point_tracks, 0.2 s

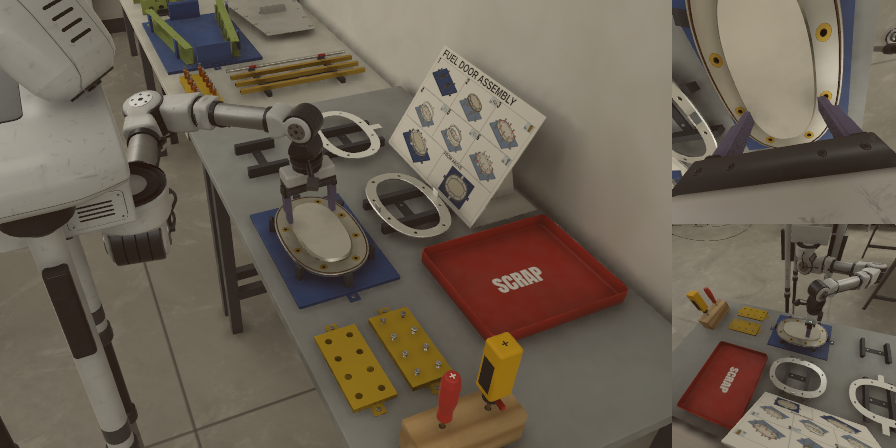R -56 -29 1428, 4 77 64, -91 29 -29, 90. Base. Camera 1788, 1 -79 -62
0: (306.1, 165.2, 1.352)
1: (332.5, 203.1, 1.444)
2: (286.7, 216.9, 1.412)
base: (0.000, 0.000, 0.000)

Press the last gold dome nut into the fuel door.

0: (319.8, 162.7, 1.363)
1: (339.5, 204.4, 1.454)
2: (293.8, 213.2, 1.415)
